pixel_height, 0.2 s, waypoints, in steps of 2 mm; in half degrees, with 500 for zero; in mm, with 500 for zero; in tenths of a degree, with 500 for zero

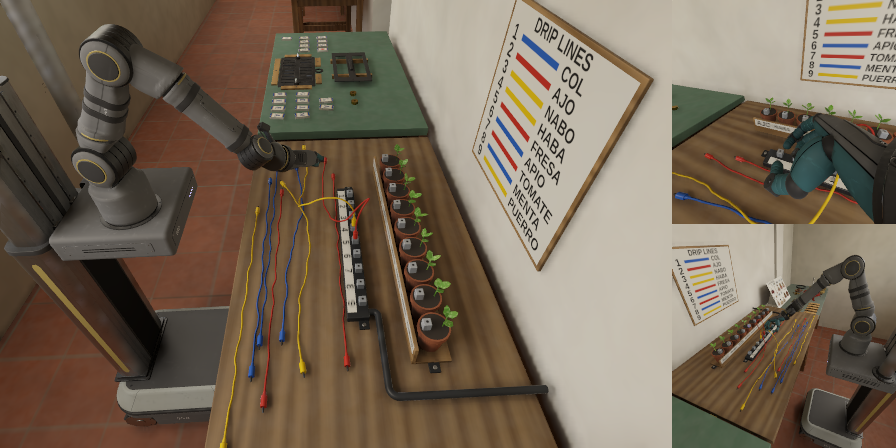R -83 608 864, -3 72 69, 100 1 4, 13, tips 15 22 90, 14 57 91, 5 37 62. Base. Camera 1613, 0 70 71, 100 0 0

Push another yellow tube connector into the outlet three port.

R297157496502489503500t500500500i500501500m500500500 B500500500
